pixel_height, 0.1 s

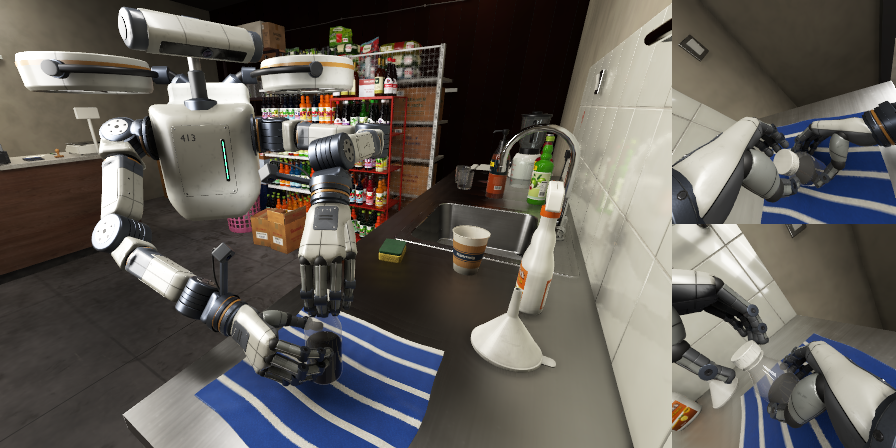R -32 345 381, 93 30 22, 23 0 -97, 51, tips 15 15 124, 21 80 125, 4 81 125, -12 78 122, -27 77 109. L -30 264 384, 1 100 1, 8 -1 100, 45, tips 15 -16 124, 21 -77 125, 4 -77 125, -12 -78 122, -28 -79 109. Camera 415, -1 36 93, 100 2 0

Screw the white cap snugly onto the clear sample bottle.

R318339070500500500485t501531492i499483497m501490498r501494499l500500500 L318295152500455500499t500500500i500500500m500500500r500500500l500500500
